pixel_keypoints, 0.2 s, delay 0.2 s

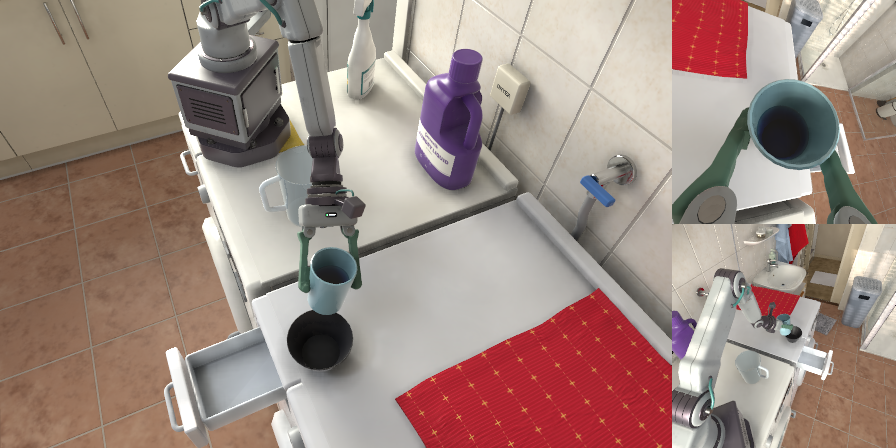R -9 90 765, 4 100 1, -97 4 -24, 66. Camera 1687, 0 -63 -78

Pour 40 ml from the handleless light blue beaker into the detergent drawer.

R433517503432633501387615495
